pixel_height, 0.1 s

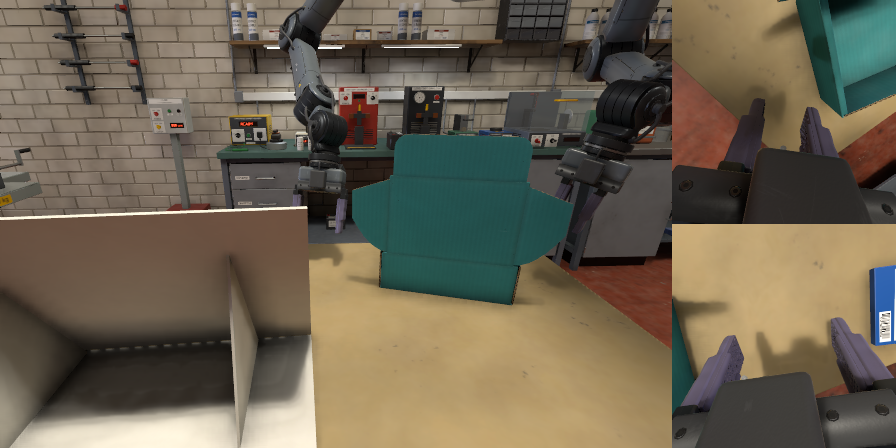R -41 270 701, -11 94 -32, -97 -4 23, 84. L 419 222 594, -25 97 4, -69 -21 70, 36. Base. Camera 364, 0 36 93, 100 1 0

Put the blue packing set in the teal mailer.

R294225087508499496500 L564219142502502500500 B500500500
